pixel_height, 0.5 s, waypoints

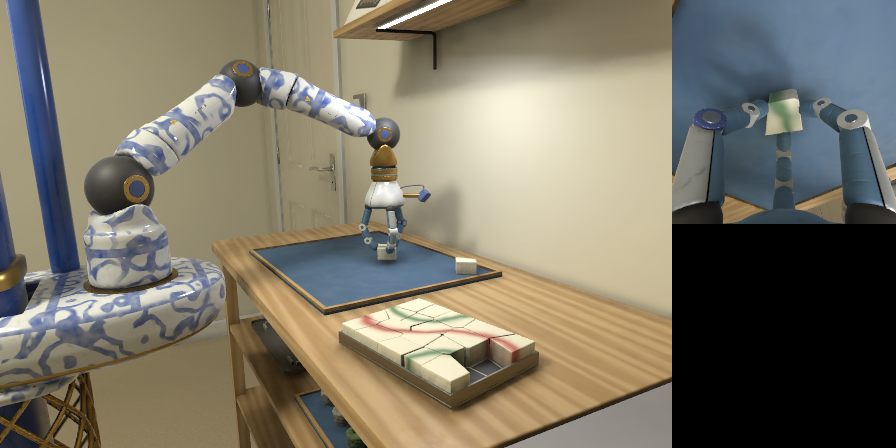R 104 265 1062, 0 100 0, -75 0 -66, 37, tips 0 -27 146, 23 13 147, -22 13 147. Base. Camera 310, -1 19 98, 100 4 0

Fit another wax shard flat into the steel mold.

R388231083500482500485t500506498i492495497m508496497 B500500500
